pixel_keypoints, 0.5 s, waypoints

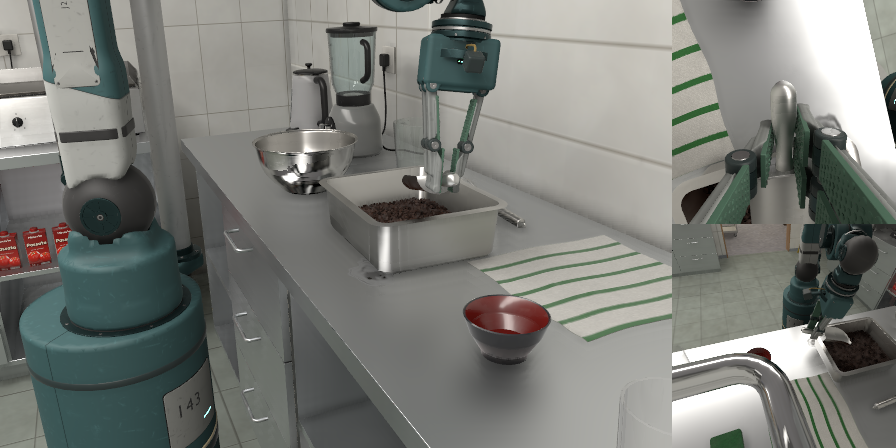R 170 -74 985, -8 98 19, -99 -7 -8, 19. Camera 460, -4 -94 -34

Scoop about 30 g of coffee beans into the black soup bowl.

R606283581613391549601390548
